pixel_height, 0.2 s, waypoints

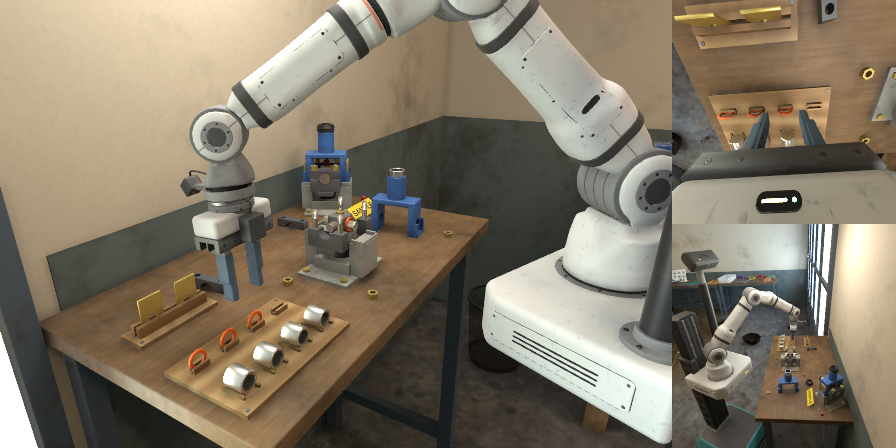R -143 328 614, 6 100 -4, 53 0 85, 43. Base. Camera 407, -1 36 93, 100 2 0

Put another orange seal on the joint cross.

R245292065500501500500 B500500500
